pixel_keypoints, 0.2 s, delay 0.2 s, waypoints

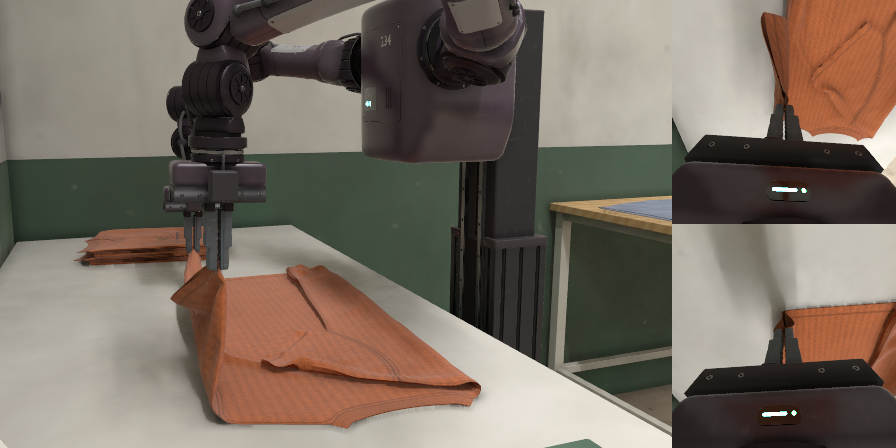R -289 45 1305, -3 99 15, 94 -2 34, 4. L -147 44 802, -3 99 15, 93 -2 36, 3. Base. Camera 341, 0 -99 -16

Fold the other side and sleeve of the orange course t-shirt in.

R364440504356528502371527504 L407389511416532511395533509 B499500500
